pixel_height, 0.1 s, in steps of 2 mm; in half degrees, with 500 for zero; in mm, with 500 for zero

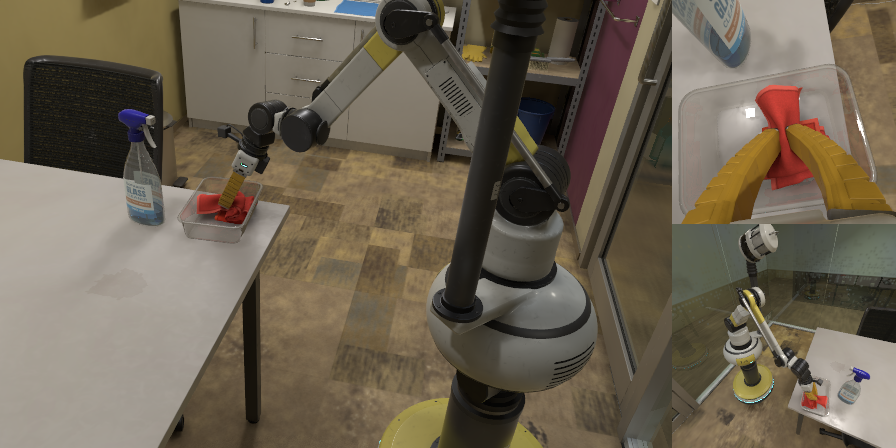R -226 779 1296, -41 91 5, 12 0 99, 7. Camera 1570, 3 54 84, 100 -6 0

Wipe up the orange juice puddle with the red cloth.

R225203393500500499501
